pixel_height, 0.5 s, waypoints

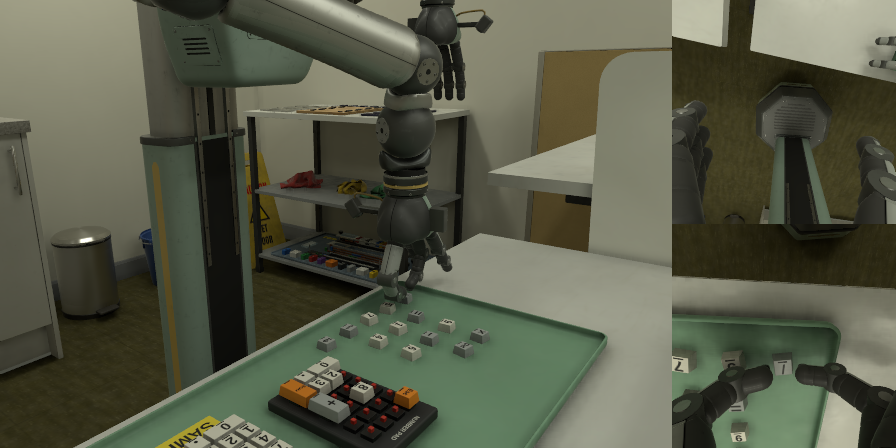R 93 312 738, 2 100 2, 52 -3 85, 17, tips 0 -18 129, 23 102 129, 0 17 130, -23 102 130. L 178 51 1041, 0 100 0, -53 0 -85, 126, tips 0 76 145, 23 -74 147, 0 -74 147, -23 -74 147. Base. Camera 327, 0 27 96, 100 2 0

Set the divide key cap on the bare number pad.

R404295012499499500483t500506498i500494505m500492498r500497503 L434093276500500500500 B500500500
